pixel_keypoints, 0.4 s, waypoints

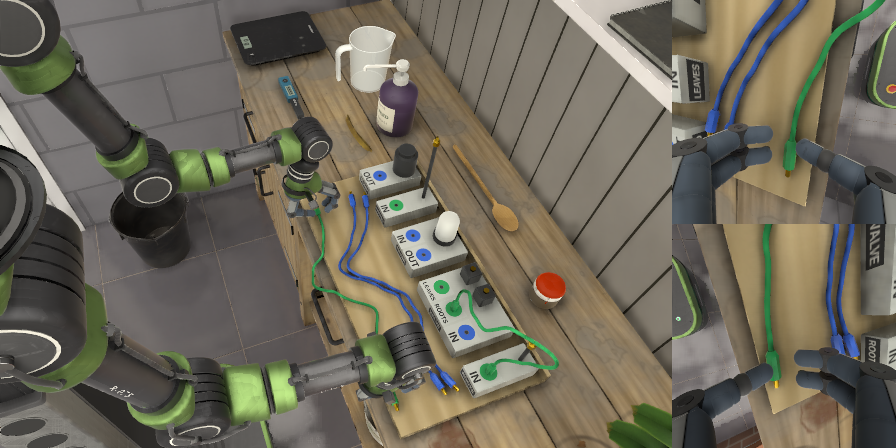R 119 327 1062, 30 42 86, 91 -39 -12, 20, tips 0 -19 129, 12 18 131, -12 18 131. L -38 -30 1317, 35 53 77, -89 46 9, 22, tips 0 20 129, 12 -19 130, -12 -18 131. Base. Camera 1099, 2 -58 -81

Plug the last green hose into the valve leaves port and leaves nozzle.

R547715510546748501562738506t500500500i500500500m500500500 L471434502471479507487471511t500501500i500500500m500500500 B500500500
